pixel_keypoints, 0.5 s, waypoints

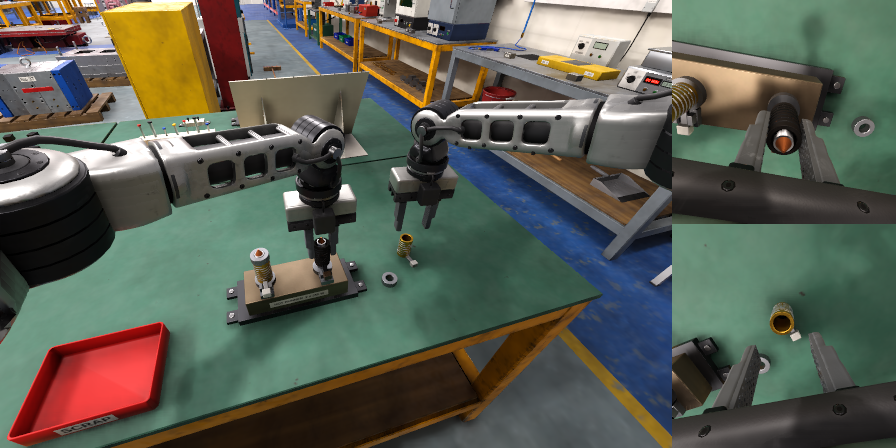R 158 -2 593, 0 76 65, 99 -8 10, 49. L -26 46 530, 0 76 65, 97 -15 17, 29. Base. Camera 1287, 0 -76 -65

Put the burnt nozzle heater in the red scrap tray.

R587421500 L472390359483489377471493384 B499500500
